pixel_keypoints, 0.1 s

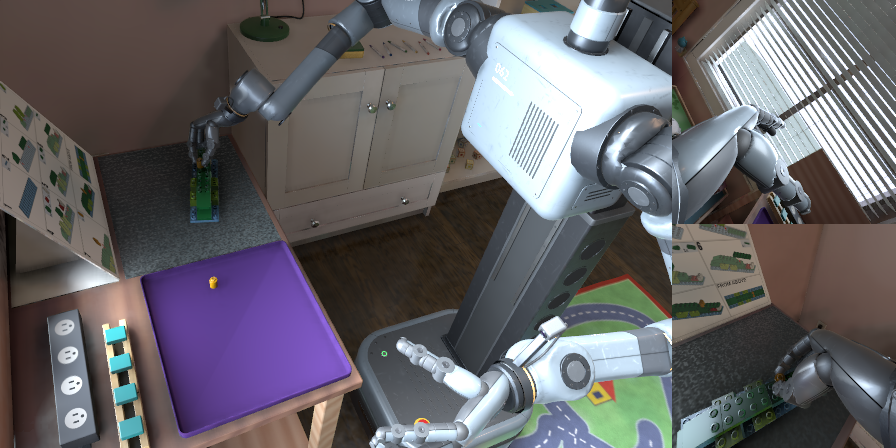R -324 -156 1243, -23 93 27, -81 -34 47, 1, tips 17 34 123, 24 58 124, 6 45 63, -14 42 57. L 72 195 605, -95 -28 11, 28 -71 65, 96, tips 17 13 122, 29 -106 123, 6 -107 125, -18 -107 121. Base. Camera 849, 10 -71 -70

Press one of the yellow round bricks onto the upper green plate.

R374327499367403501363400498t508529487i498472485m500500500r500500500 L659796500
